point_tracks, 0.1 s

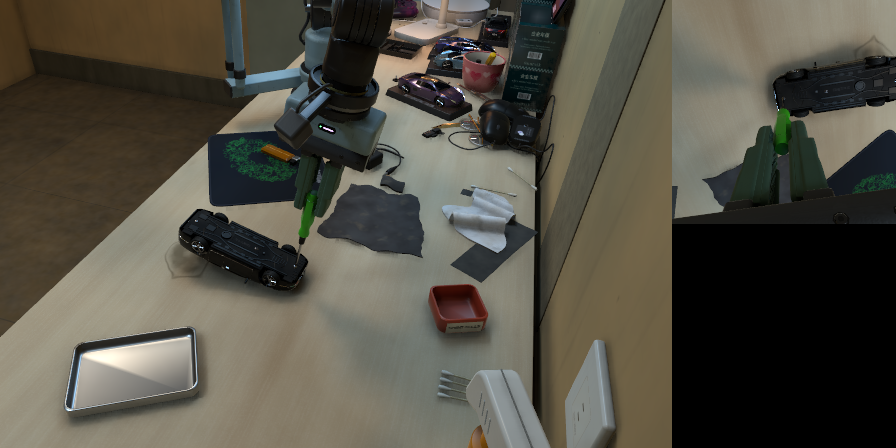R -26 -29 619, -23 74 64, -92 -38 10, 14. Camera 484, 4 -80 -60
0: (336.8, 106.4, 0.543)
1: (326.4, 203.4, 0.617)
2: (298.9, 192.2, 0.621)

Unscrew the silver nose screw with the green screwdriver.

0: (333.7, 98.8, 0.540)
1: (321.3, 195.1, 0.616)
2: (298.4, 188.6, 0.615)
